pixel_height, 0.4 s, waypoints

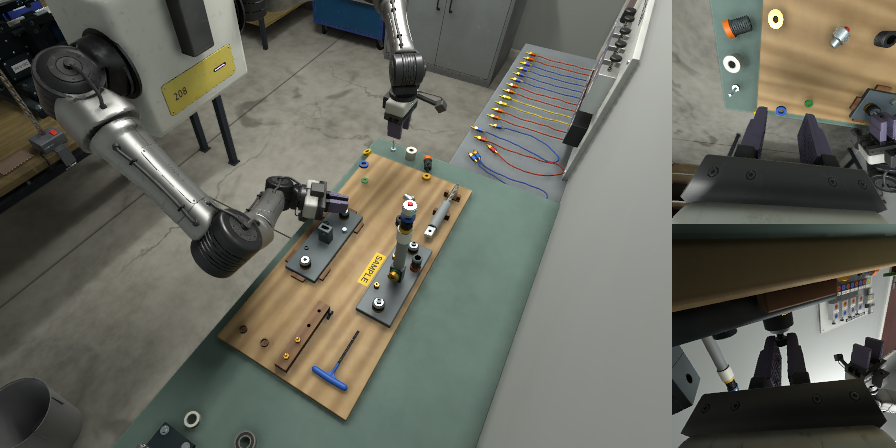R 9 788 721, 98 22 -3, 3 0 100, 11. L 164 681 904, 0 100 0, -52 0 -85, 40. Base. Camera 865, -1 77 64, 100 1 0

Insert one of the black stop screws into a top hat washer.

R342204073500500500510 L398127184 B500500500
